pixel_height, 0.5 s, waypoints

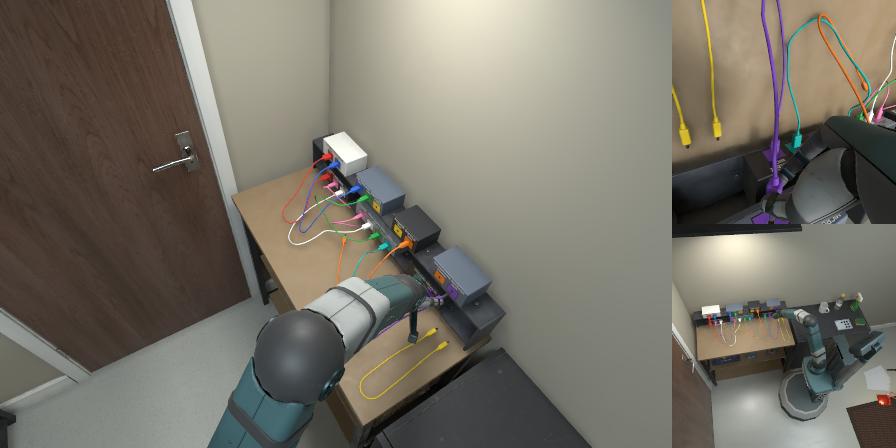R 267 817 453, 86 50 14, -47 63 63, 2, tips 16 34 125, 16 58 126, 7 45 62. Base. Camera 977, 2 76 65, 100 -3 0

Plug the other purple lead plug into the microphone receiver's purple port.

R437298159498500502498t502511497i502490497m500500500
